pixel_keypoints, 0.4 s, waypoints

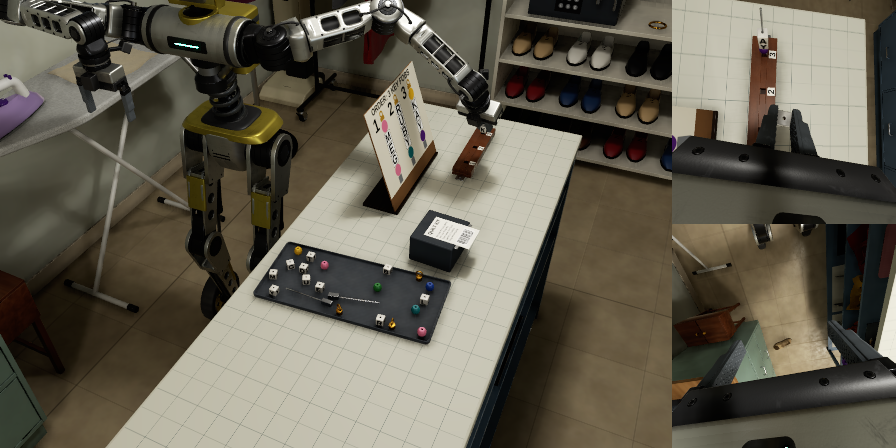R -543 -272 1571, 4 77 64, 91 24 -34, 110. L 416 -274 1819, 35 35 87, 81 35 -46, 17. Base. Camera 1113, -4 -77 -64

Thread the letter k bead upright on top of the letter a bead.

R262262500 L647292534655323538645320534 B500500500
